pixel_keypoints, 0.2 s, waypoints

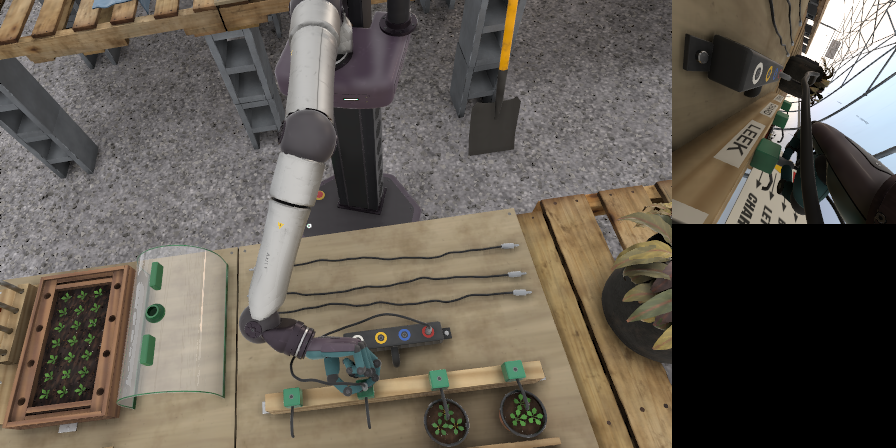R 58 309 794, 49 85 -20, 87 -48 11, 0, tips 13 37 105, 18 57 108, 6 45 63, -10 43 56, -22 41 51. Base. Camera 958, -11 -48 -87

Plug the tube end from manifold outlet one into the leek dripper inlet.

R499660501526751502536743502t507517491i504482489m500500500r500500500l501500500 B500500500
